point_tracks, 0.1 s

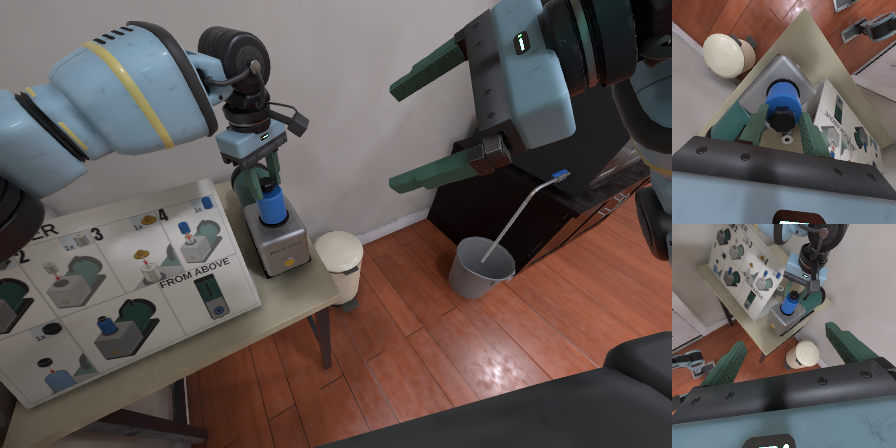R 71 -97 257, -68 19 70, 8 -94 33, 110. L -137 -76 479, -1 69 72, -49 63 -60, 43. Base. Head -12 46. Camera 1302, 0 -69 -72
0: (552.3, 53.9, 0.173)
1: (403.9, 186.2, 0.236)
2: (402.1, 84.4, 0.279)
10: (250.2, 124.3, 0.393)
11: (254.0, 193.3, 0.460)
12: (275.5, 176.1, 0.498)
base: (0.000, 0.000, 0.000)
head: (-0.209, 0.803)

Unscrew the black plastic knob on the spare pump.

0: (552.0, 54.0, 0.173)
1: (403.8, 186.2, 0.236)
2: (401.9, 84.4, 0.279)
10: (250.1, 124.3, 0.392)
11: (249.8, 189.8, 0.468)
12: (280.4, 179.1, 0.491)
head: (-0.210, 0.801)
